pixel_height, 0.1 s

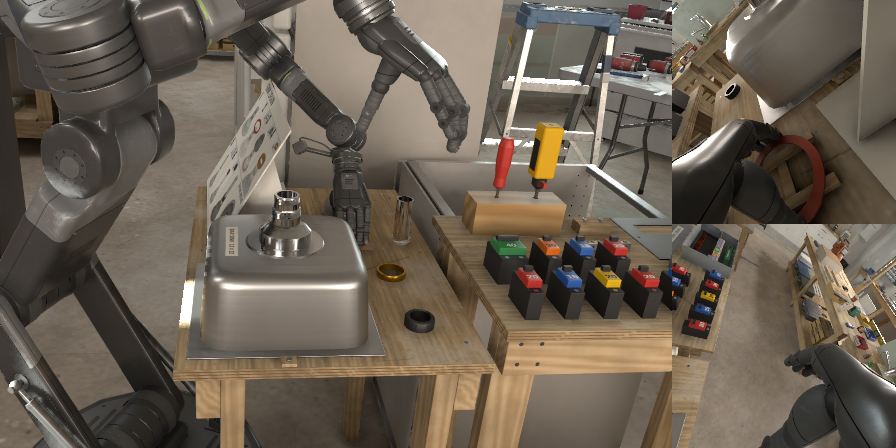R 106 232 815, 0 100 0, 95 0 -30, 96, tips 15 -12 123, 21 106 124, 4 106 125, -13 107 122, -28 104 102. L 52 610 1300, 0 100 -2, -14 2 99, 96, tips 15 15 122, 21 -109 123, 4 -108 124, -13 -105 121, -28 -102 104. Base. Camera 623, 3 41 91, 100 -7 0

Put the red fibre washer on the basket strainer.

R407130392 L339232022499501499498t500494502i500502501m500501500r500502501l500500500 B500500500
